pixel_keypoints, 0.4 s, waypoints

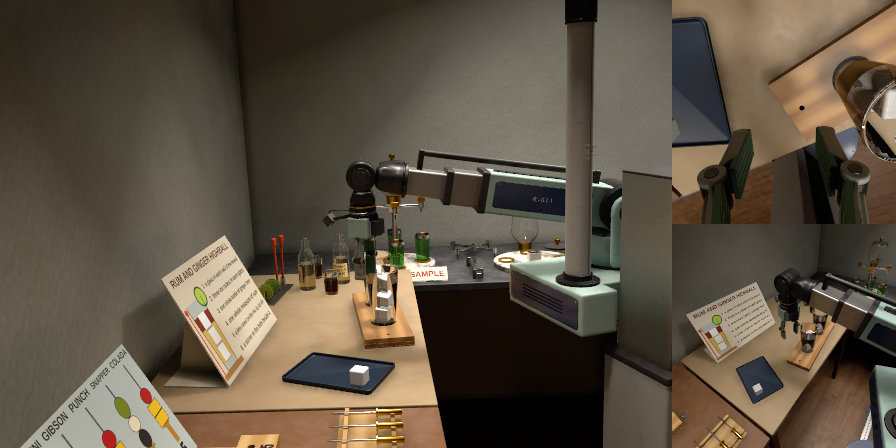R 70 111 1603, 6 98 20, 46 -21 86, 49. Base. Camera 614, -6 -98 -20

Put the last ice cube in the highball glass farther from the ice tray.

R519554409516641407530627411 B500500500
